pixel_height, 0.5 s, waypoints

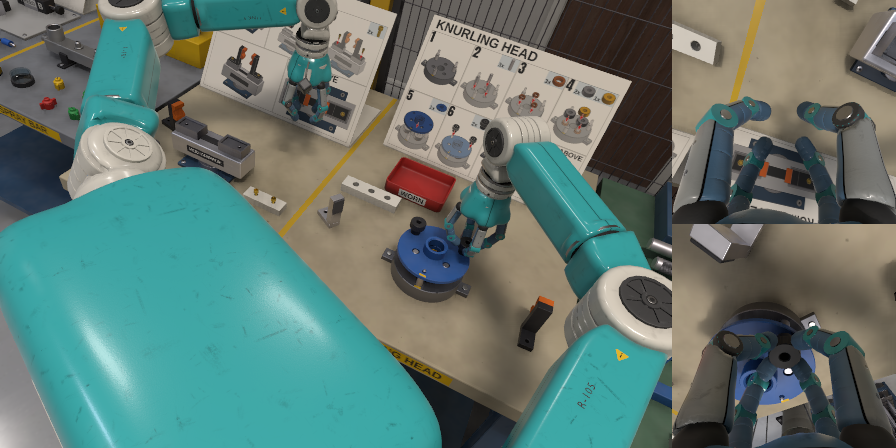R 304 589 553, 0 100 -1, -17 -1 -98, 21, tips 0 -17 122, 18 0 122, 0 18 123, -17 0 123. L 9 540 821, 0 100 0, -75 0 -66, 35, tips 0 24 123, 24 0 123, 0 -24 123, -24 0 123. Base. Camera 681, 9 72 69, 99 -13 0

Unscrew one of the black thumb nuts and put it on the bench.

R467241093500538500505t500497500i503500500m500503500r497500500 L305110141500500500501t500500500i501500500m500499500r499500500 B500500500
